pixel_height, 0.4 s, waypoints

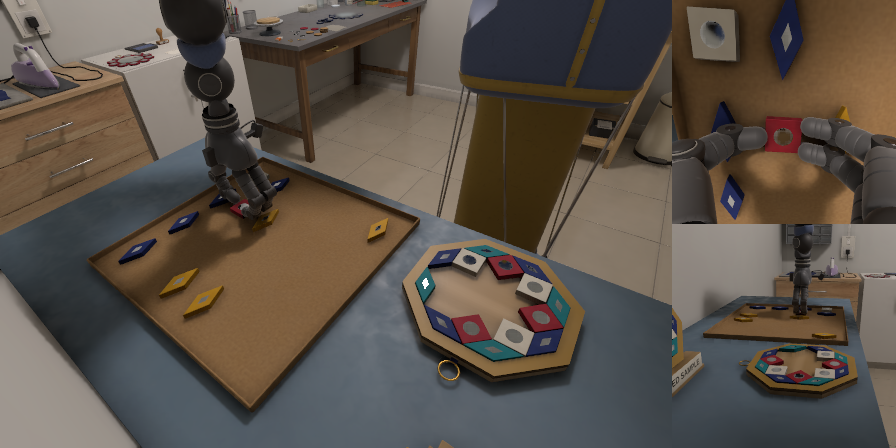R -213 447 601, 0 100 1, 78 0 -63, 34, tips 0 -29 159, 15 27 160, -15 27 160. Camera 461, -3 64 77, 100 5 0

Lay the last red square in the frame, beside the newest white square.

R250202031500505500485t500505498i500496499m500496499
